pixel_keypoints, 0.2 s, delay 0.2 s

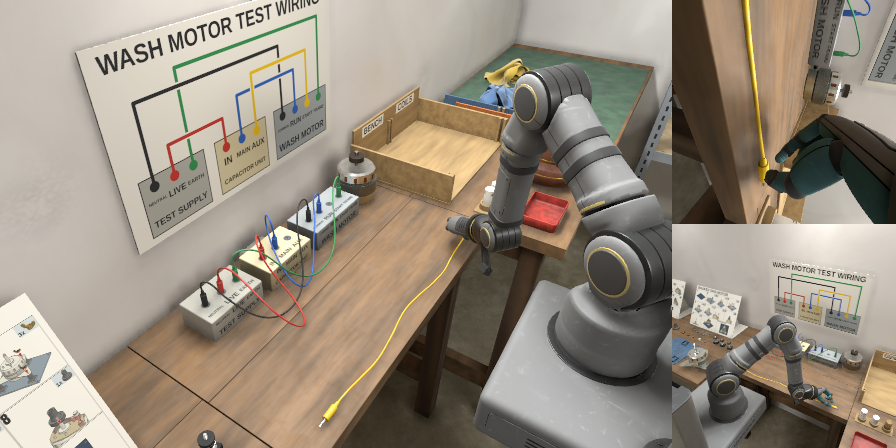R 308 18 1179, 42 13 90, -82 -36 44, 4, tips 13 28 103, 14 52 104, 5 36 62. Base. Camera 742, 0 -80 -60

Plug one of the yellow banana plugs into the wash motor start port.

R618506512634518510621511512t499496501i499504501m500500501 B500500500
